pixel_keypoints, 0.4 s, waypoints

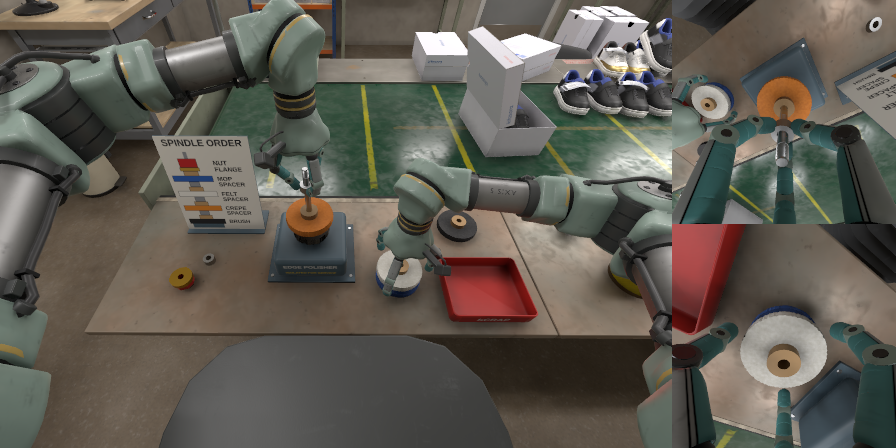R 139 94 639, 0 64 77, -100 1 -1, 114, tips 0 -65 147, 56 32 147, -56 33 147. L -56 -76 547, 2 64 77, -100 2 1, 19, tips 0 18 145, 17 -9 145, -15 -7 144. Base. Head 0 50. Camera 1383, 0 -64 -77

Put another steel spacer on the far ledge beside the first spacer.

R572512500593562500530563500t500500500i500500500m500500500 L462351494463437495475437496t500489495i481509489m517503492 B500500500 E500499
